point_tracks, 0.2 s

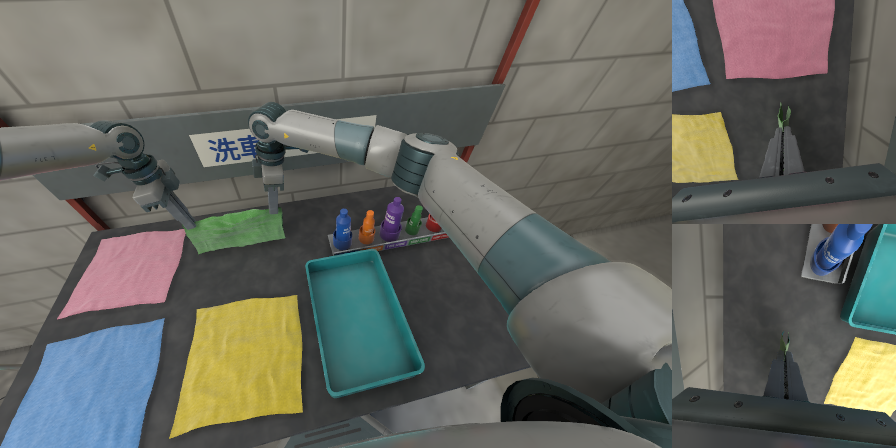R -182 -45 751, -14 68 72, 25 72 -64, 2. L -404 -3 714, 14 64 76, -25 -72 65, 2. Base. Head -12 48. Camera 685, 0 -67 -75
0: (270.9, 173.6, 0.666)
1: (272.1, 204.9, 0.759)
2: (272.8, 210.2, 0.744)
10: (160.6, 190.2, 0.623)
11: (189.3, 219.2, 0.721)
12: (188.3, 225.0, 0.706)
base: (0.000, 0.000, 0.000)
head: (-0.209, 0.837)

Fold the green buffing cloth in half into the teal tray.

0: (269.2, 165.2, 0.646)
1: (270.7, 198.6, 0.739)
2: (271.4, 203.4, 0.726)
10: (155.0, 181.7, 0.604)
11: (185.1, 213.1, 0.701)
12: (184.1, 218.3, 0.688)
